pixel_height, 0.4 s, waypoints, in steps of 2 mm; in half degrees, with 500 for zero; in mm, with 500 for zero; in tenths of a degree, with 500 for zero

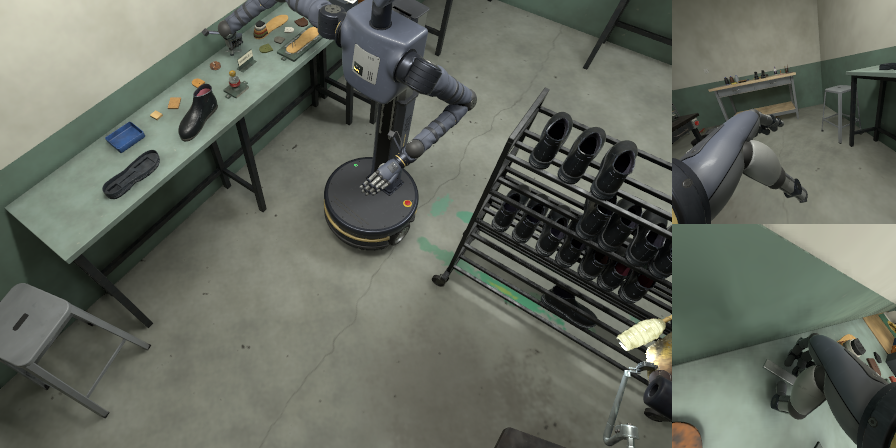R -519 1424 1906, 0 100 0, -3 0 100, 14, tips 17 27 107, 17 67 108, 6 44 75, -10 40 66, -21 39 60. L 121 1414 1077, -65 76 -8, 42 44 80, 96, tips 15 12 123, 21 -106 124, 4 -106 125, -13 -107 122, -28 -104 102. Base. Camera 2283, 0 85 53, 100 1 0

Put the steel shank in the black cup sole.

R233051428500500500496t500505499i500496500m500500500r500500500l501500500 L367182434 B500500500
